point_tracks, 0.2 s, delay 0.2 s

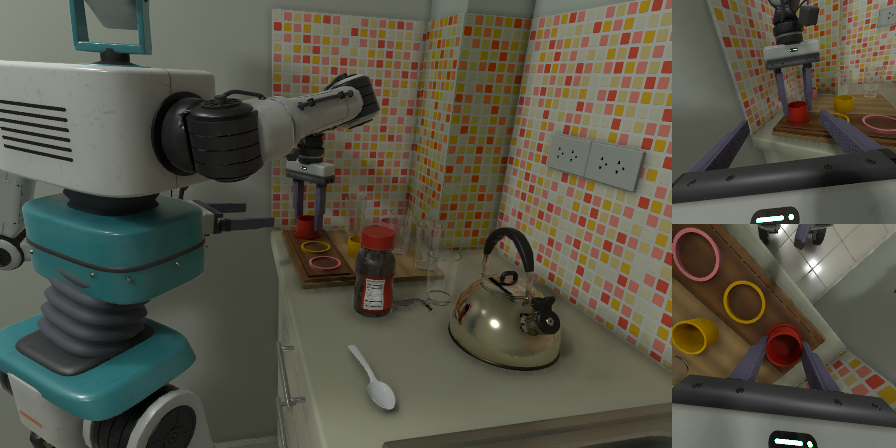R -74 -3 1186, -5 95 31, -79 -23 57, 59. L -205 -24 1113, 76 -5 65, 64 28 -72, 128. Base. Camera 437, 5 -95 -32
0: (308.9, 178.0, 1.148)
1: (318.7, 225.2, 1.163)
2: (296.5, 218.4, 1.208)
10: (208.6, 215.2, 1.035)
11: (269.1, 221.6, 1.060)
12: (239.4, 206.2, 1.166)
base: (0.000, 0.000, 0.000)

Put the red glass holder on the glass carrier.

0: (308.9, 180.6, 1.151)
1: (321.5, 228.5, 1.161)
2: (294.0, 220.0, 1.217)
10: (208.6, 215.1, 1.035)
11: (269.1, 221.5, 1.060)
12: (239.4, 206.1, 1.166)
